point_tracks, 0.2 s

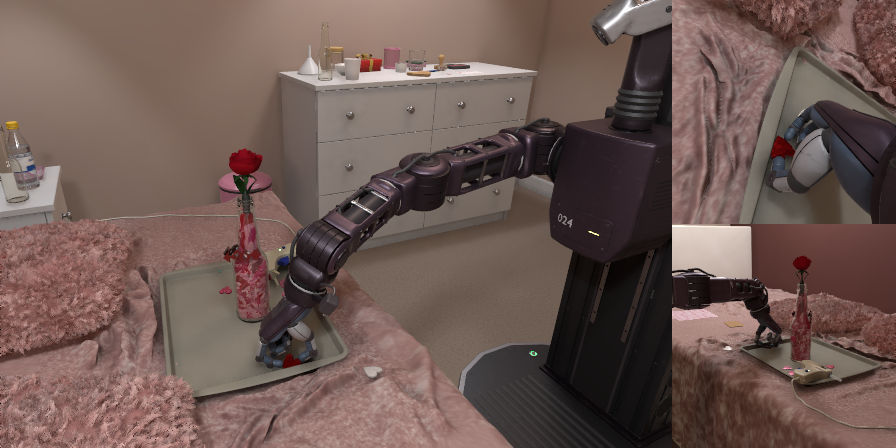R -68 219 744, 24 89 39, -97 25 4, 15, tips 14 20 90, 14 58 92, 5 37 55, -8 36 49, -18 34 44. Camera 514, 1 -91 -42
0: (268.4, 300.0, 0.698)
1: (302.0, 360.8, 0.744)
2: (280.4, 366.1, 0.745)
3: (0.014, 0.020, 0.090)
4: (0.014, 0.058, 0.092)
5: (0.005, 0.037, 0.055)
6: (-0.008, 0.036, 0.049)
7: (-0.018, 0.034, 0.044)

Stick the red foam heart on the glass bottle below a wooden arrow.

0: (267.7, 301.3, 0.698)
1: (300.7, 362.3, 0.744)
2: (281.6, 367.0, 0.745)
3: (0.015, 0.022, 0.089)
4: (0.014, 0.055, 0.091)
